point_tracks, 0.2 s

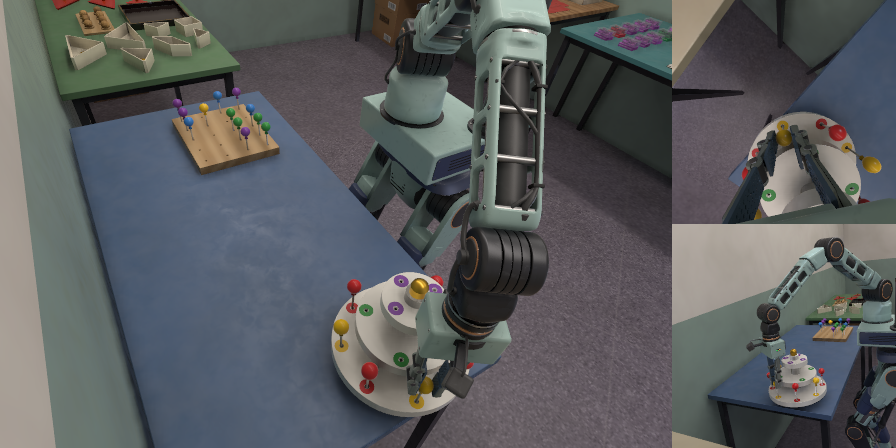R 135 236 611, -12 71 70, -99 -11 -5, 24. Base. Camera 701, 7 -71 -70
0: (450.9, 340.5, 0.528)
1: (440.3, 382.9, 0.612)
2: (411.1, 380.1, 0.610)
base: (0.000, 0.000, 0.000)

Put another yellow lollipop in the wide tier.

0: (450.8, 340.5, 0.527)
1: (445.3, 383.4, 0.612)
2: (406.1, 379.6, 0.610)
